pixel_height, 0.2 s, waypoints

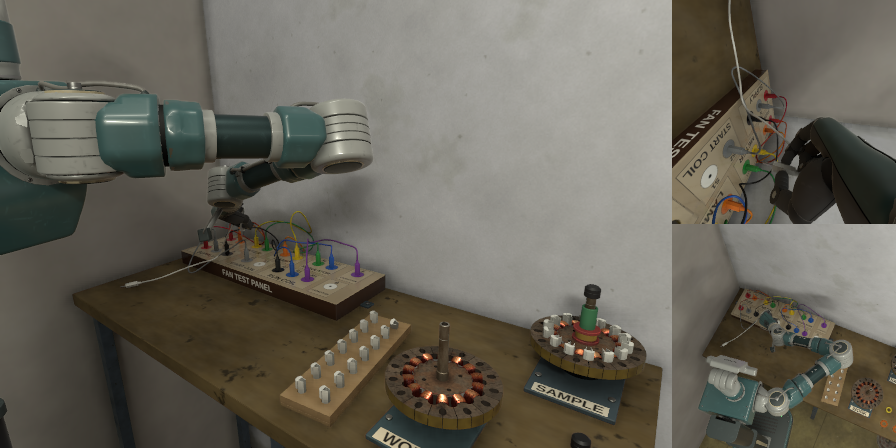R -240 293 1020, 42 65 64, -81 -5 58, 2, tips 18 34 106, 18 56 109, 7 45 63, -11 43 56, -22 42 51. Base. Camera 439, -1 28 96, 100 3 0

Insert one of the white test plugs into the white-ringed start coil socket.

R255228134512496490498t500503498i501493497m500500500r500500500l500500500 B500500500
